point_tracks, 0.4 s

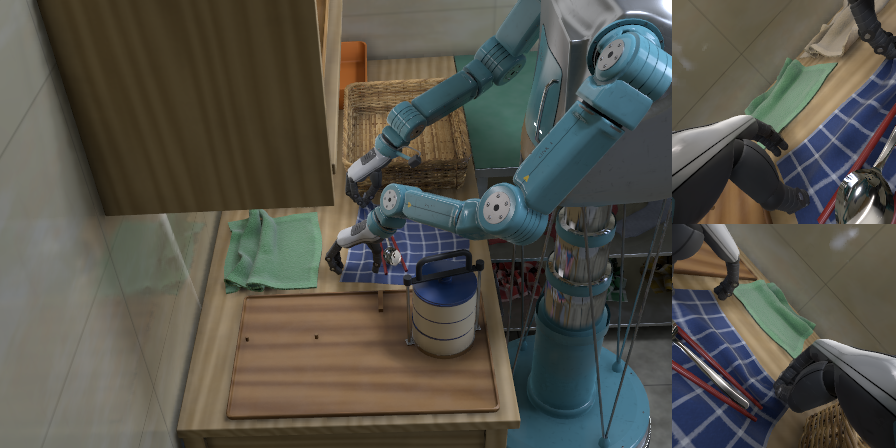R 71 -53 1937, 8 77 63, -99 14 -5, 0, tips 14 49 120, 19 55 125, 4 55 124. L 46 93 1787, 7 77 63, 98 5 -17, 62, tips 15 -8 124, 21 -85 125, 4 -86 125. Base. Camera 1221, -7 -77 -63
0: (362.3, 158.3, 1.861)
1: (369.4, 199.9, 1.937)
2: (361.0, 201.0, 1.936)
3: (0.014, 0.049, 0.120)
4: (0.019, 0.055, 0.125)
5: (0.004, 0.055, 0.124)
10: (353.0, 222.8, 1.712)
11: (375.2, 266.8, 1.780)
12: (337.6, 264.8, 1.794)
13: (0.015, -0.008, 0.124)
14: (0.021, -0.085, 0.125)
15: (0.004, -0.086, 0.125)
base: (0.000, 0.000, 0.000)

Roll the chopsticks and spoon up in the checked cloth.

0: (362.3, 158.4, 1.861)
1: (369.5, 199.9, 1.937)
2: (361.0, 201.1, 1.936)
3: (0.018, 0.063, 0.114)
4: (0.019, 0.039, 0.118)
5: (0.004, 0.048, 0.121)
10: (353.2, 226.2, 1.718)
11: (375.3, 270.0, 1.786)
12: (337.9, 267.9, 1.800)
14: (0.021, -0.086, 0.125)
